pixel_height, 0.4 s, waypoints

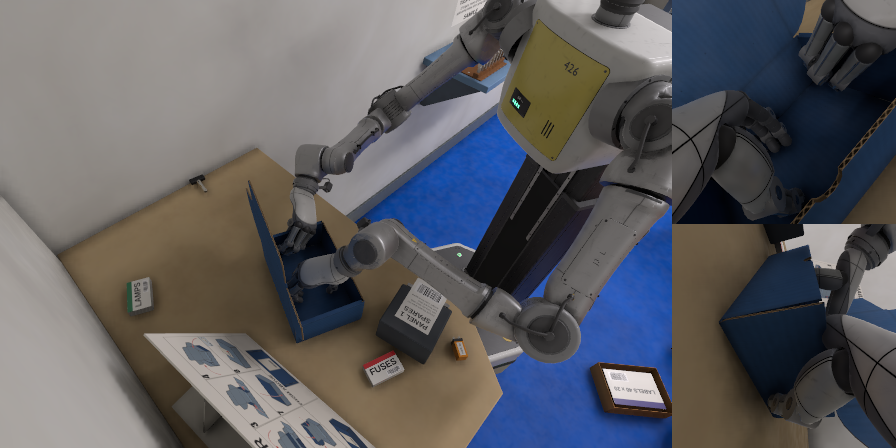R -95 787 575, -56 73 -40, 38 -20 -90, 8, tips 16 36 134, 25 59 133, 6 62 134, -11 65 131. L -17 796 464, -2 100 5, 100 2 6, 52, tips 13 -17 133, 25 -84 135, 6 -86 135, -12 -86 131. Base. Camera 814, 3 77 64, 100 -4 0

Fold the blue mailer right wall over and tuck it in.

R285251008498499503497t500502500i500500500m500499500r500500500 L314290006500500501498t500499500i500500500m500501500r500500500 B500500500
